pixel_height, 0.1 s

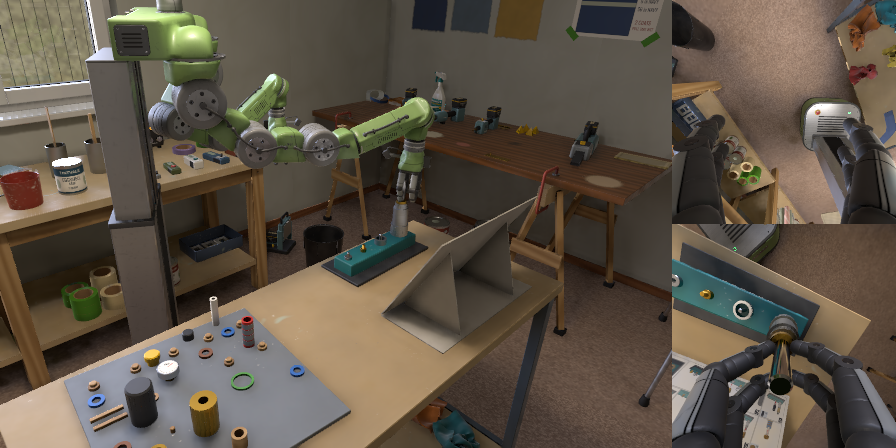R 231 571 1365, -3 100 0, 35 1 93, 15, tips 19 -17 146, 18 15 145, -18 10 143, -18 -10 143. L -207 584 1779, 0 100 0, 25 0 -97, 126, tips 18 74 147, 18 -74 147, -18 -74 147, -18 74 147. Base. Camera 751, 1 44 90, 100 -2 0

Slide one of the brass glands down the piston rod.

R407196181500500500518t500491501i500511501m500514504r500486503 L277154167500500500500 B500500500
